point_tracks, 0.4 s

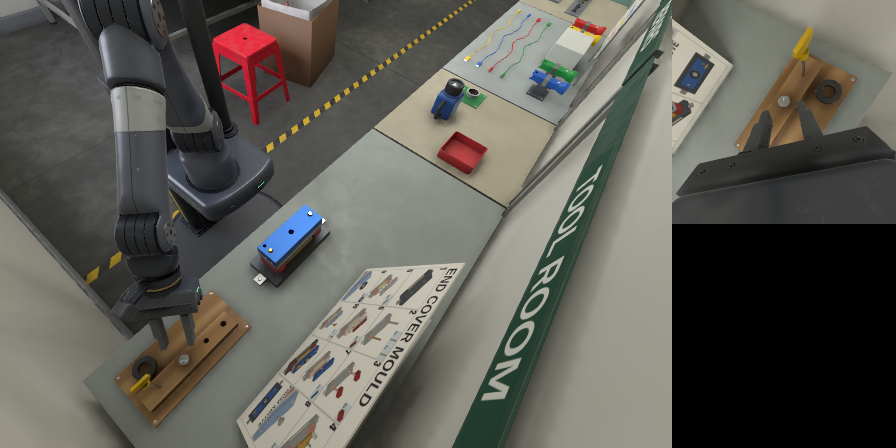R -301 220 590, 2 92 40, -98 9 -16, 38. Base. Camera 721, 9 -52 -85
0: (161.0, 286.1, 0.542)
1: (192.5, 336.5, 0.594)
2: (160.1, 341.1, 0.585)
base: (0.000, 0.000, 0.000)

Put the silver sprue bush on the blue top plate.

0: (163.2, 292.7, 0.547)
1: (194.2, 342.2, 0.600)
2: (162.1, 346.7, 0.591)
